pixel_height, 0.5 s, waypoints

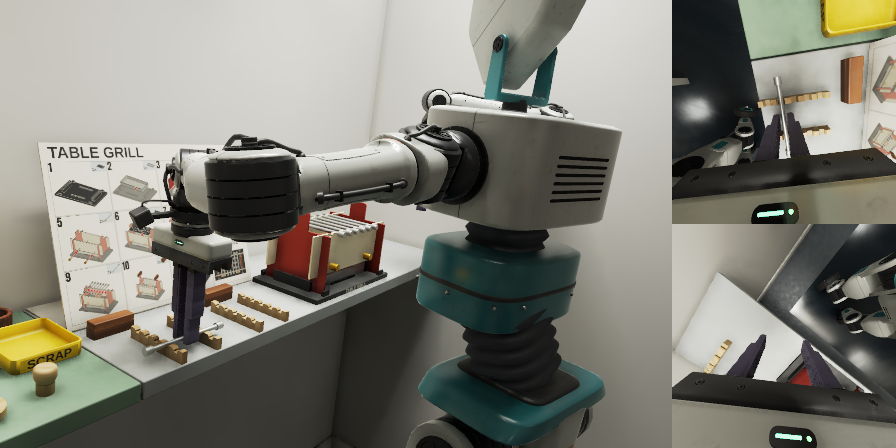R 245 214 1348, 0 100 1, -7 1 -100, 66. L -195 372 778, 0 100 0, -83 0 56, 14. Base. Camera 397, 2 21 98, 99 -12 0

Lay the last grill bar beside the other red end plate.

R419202183 L185328033500500500486 B500500500
